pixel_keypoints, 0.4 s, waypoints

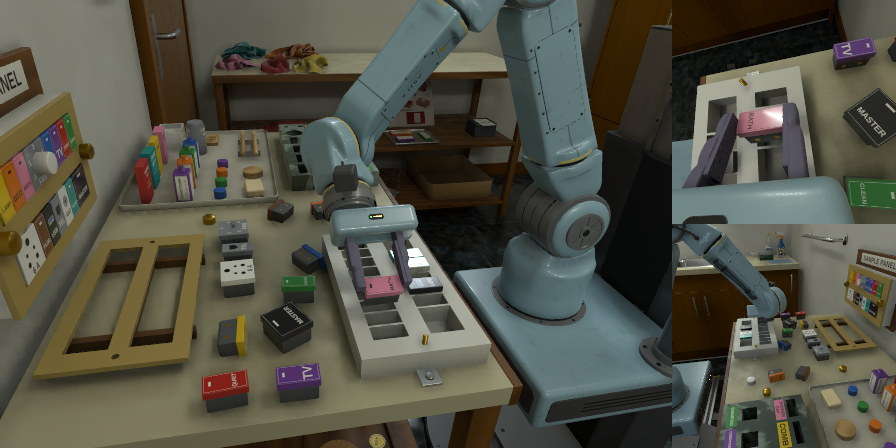R 33 65 528, 16 87 -46, -98 8 -18, 44. Camera 388, 2 -87 -48

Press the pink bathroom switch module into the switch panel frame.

R510455503550580498501587501
